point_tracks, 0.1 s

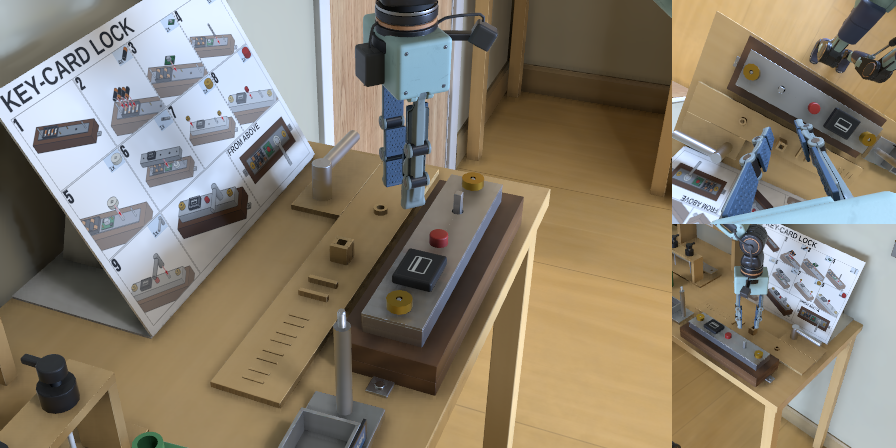R 76 -51 1048, 2 83 56, 35 52 -78, 40. Base. Camera 668, -3 -83 -56
0: (404.3, 79.8, 0.980)
1: (391.9, 164.9, 1.071)
2: (413.5, 190.2, 1.024)
base: (0.000, 0.000, 0.000)

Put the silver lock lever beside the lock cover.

0: (371.1, 60.8, 1.022)
1: (354.6, 146.4, 1.108)
2: (387.3, 165.9, 1.069)
